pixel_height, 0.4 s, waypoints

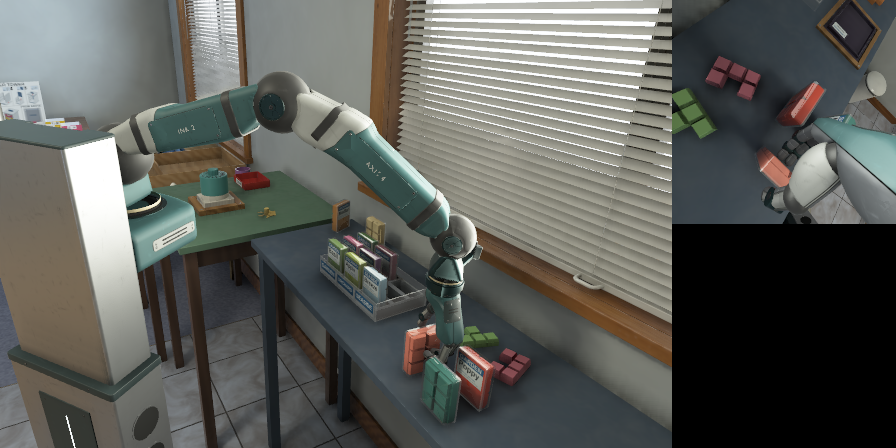R 186 565 770, -29 78 56, 29 63 -72, 42, tips 15 18 124, 21 75 125, 4 76 125. Base. Camera 643, 1 39 92, 100 -2 0

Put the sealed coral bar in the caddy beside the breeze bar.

R427338073500500500494t500500500i500499500m500494500
